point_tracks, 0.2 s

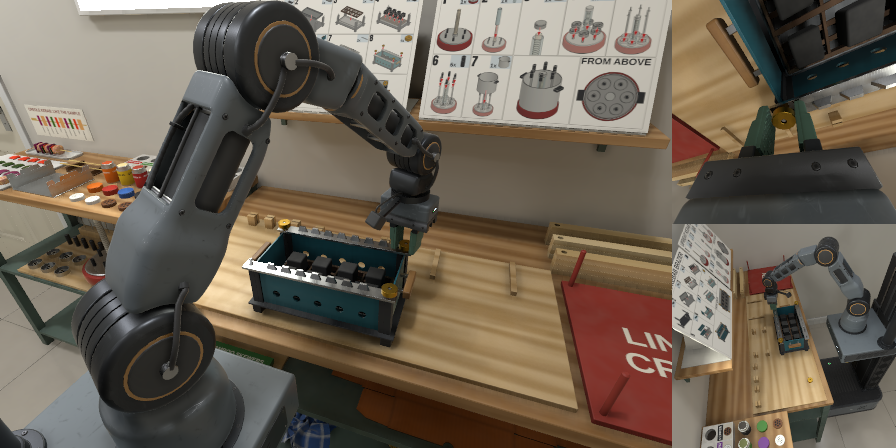R 139 36 727, 3 86 52, -83 -27 49, 27. Base. Camera 560, -3 -85 -52
0: (409.8, 186.2, 0.665)
1: (416.3, 244.8, 0.715)
2: (394.3, 237.9, 0.738)
base: (0.000, 0.000, 0.000)

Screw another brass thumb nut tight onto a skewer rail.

0: (409.7, 186.7, 0.665)
1: (420.5, 245.4, 0.715)
2: (390.2, 238.1, 0.740)
